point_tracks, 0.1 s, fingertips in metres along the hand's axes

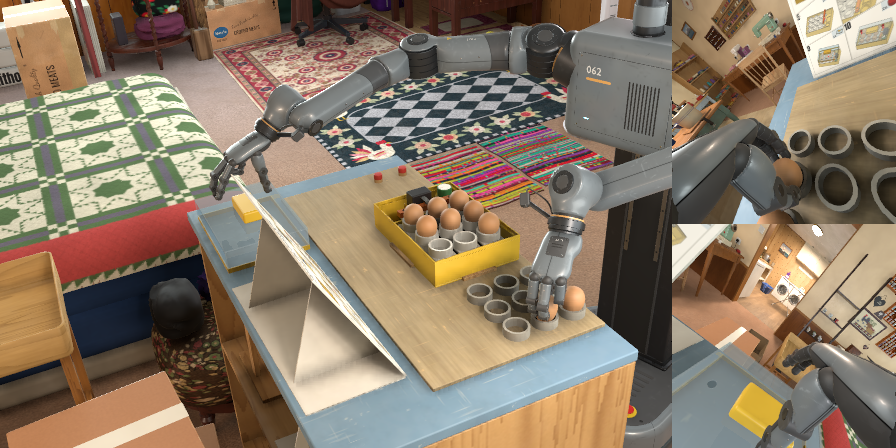R -214 -77 1733, -8 89 45, -92 12 -38, 96, tips 17 -13 122, 29 106 123, 6 107 125, -13 40 67. L 383 145 1392, 9 86 51, 48 -49 73, 37, tips 17 -19 123, 26 -71 124, 6 -73 125, -13 -40 64. Base. Camera 1704, -9 -85 -51
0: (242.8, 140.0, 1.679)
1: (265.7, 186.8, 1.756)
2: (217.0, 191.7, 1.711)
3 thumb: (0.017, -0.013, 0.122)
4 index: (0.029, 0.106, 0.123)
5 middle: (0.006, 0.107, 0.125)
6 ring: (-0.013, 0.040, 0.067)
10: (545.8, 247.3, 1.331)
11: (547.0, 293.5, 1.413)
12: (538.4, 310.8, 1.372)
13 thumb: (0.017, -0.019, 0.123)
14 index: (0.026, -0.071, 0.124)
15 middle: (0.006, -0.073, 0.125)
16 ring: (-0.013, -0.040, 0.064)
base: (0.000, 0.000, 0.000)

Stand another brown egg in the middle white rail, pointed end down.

0: (242.8, 139.9, 1.680)
1: (265.7, 186.6, 1.756)
2: (217.0, 191.6, 1.711)
10: (543.7, 231.5, 1.323)
11: (543.8, 281.1, 1.399)
12: (537.4, 293.5, 1.369)
13 thumb: (0.017, -0.025, 0.122)
14 index: (0.026, -0.069, 0.124)
15 middle: (0.006, -0.069, 0.124)
16 ring: (-0.013, -0.040, 0.061)
